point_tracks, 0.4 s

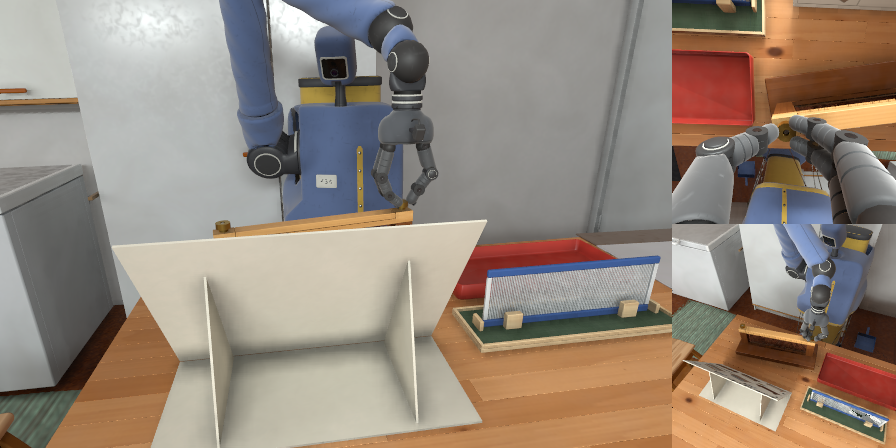R 143 -60 873, 2 94 34, -99 5 -9, 13, tips 0 -18 176, 15 16 177, -15 19 177. Base. Camera 1283, -2 -94 -33
0: (404.6, 137.2, 0.833)
1: (410.1, 194.3, 0.874)
2: (394.8, 195.0, 0.871)
3: (0.000, -0.018, 0.176)
4: (0.015, 0.016, 0.177)
5: (-0.015, 0.019, 0.177)
base: (0.000, 0.000, 0.000)

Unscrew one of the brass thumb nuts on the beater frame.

0: (403.7, 137.2, 0.835)
1: (404.0, 193.3, 0.883)
2: (399.4, 195.4, 0.868)
3: (0.000, -0.008, 0.172)
4: (0.015, 0.008, 0.174)
5: (-0.015, 0.012, 0.175)
